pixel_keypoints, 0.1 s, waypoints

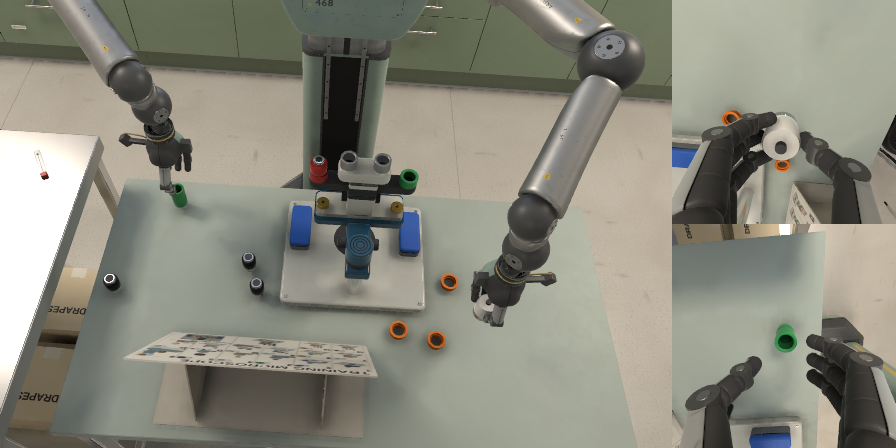R -373 -108 1306, -5 54 84, 4 -84 54, 51, tips 0 -35 145, 23 34 147, 0 34 147, -23 34 147. L 308 166 1148, -5 53 84, -3 84 -53, 35, tips 0 25 145, 23 -17 145, 0 -28 147, -23 -17 144. Base. Camera 1182, 5 -54 -84

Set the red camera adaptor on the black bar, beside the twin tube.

R327384512335452513340419510t500500500i500500500m500500500r500500500 L668580500651635503649607496t500486496i500502500m500519494r500501500 B500500500
